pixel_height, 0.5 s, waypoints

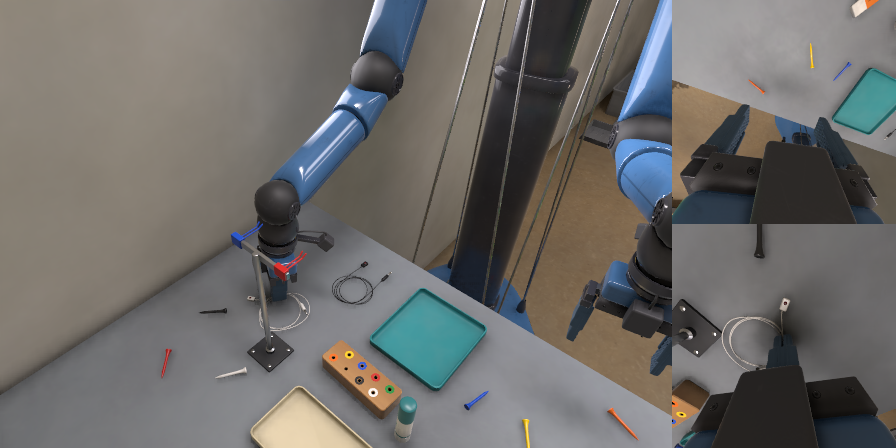R -113 714 612, -7 100 -2, -30 0 95, 1. L 379 547 376, 0 100 0, -86 0 51, 94. Camera 728, 0 66 75, 100 0 0

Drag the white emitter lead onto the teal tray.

R303231137493475509499 L614344182
